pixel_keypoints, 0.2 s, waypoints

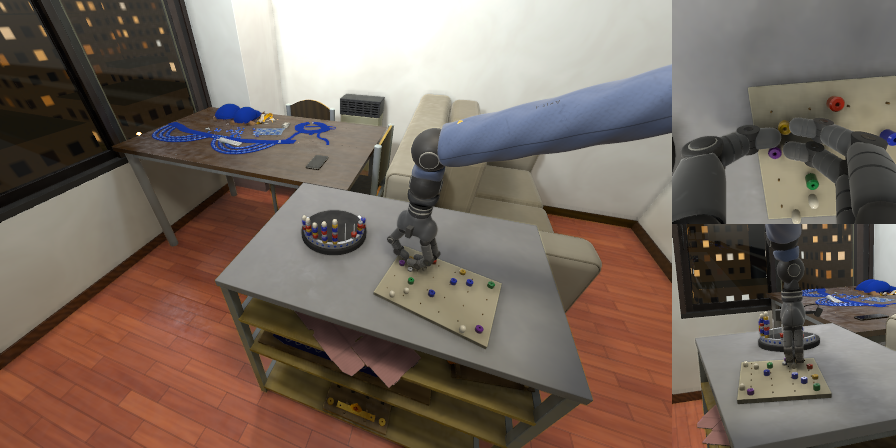R 221 108 842, 1 78 62, 76 40 -52, 5, tips 0 -15 158, 15 15 160, -15 10 158. Base. Camera 623, 0 -79 -62

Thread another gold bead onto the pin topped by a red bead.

R579501491569546490575550495t500503498i500496498m500500500 B500500500
